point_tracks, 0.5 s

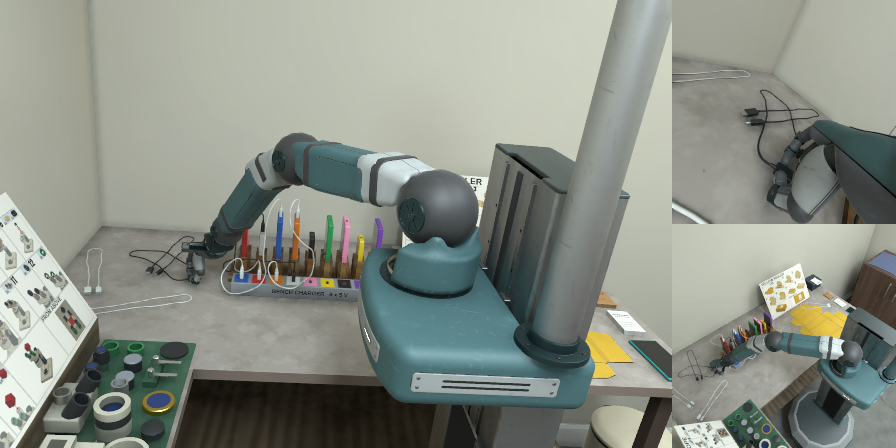R -378 147 1471, -32 89 32, -39 -43 82, 4, tips 18 33 106, 20 60 107, 7 45 63. Base. Camera 707, 10 -93 -37
0: (202.0, 238.7, 1.433)
1: (191.5, 281.5, 1.461)
2: (189.9, 276.8, 1.481)
3: (0.018, 0.033, 0.106)
4: (0.020, 0.060, 0.107)
5: (0.007, 0.045, 0.063)
base: (0.000, 0.000, 0.000)

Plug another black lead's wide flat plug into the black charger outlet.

0: (193.0, 241.4, 1.409)
1: (193.8, 284.2, 1.452)
2: (190.1, 280.7, 1.465)
3: (0.019, 0.049, 0.097)
4: (0.021, 0.045, 0.099)
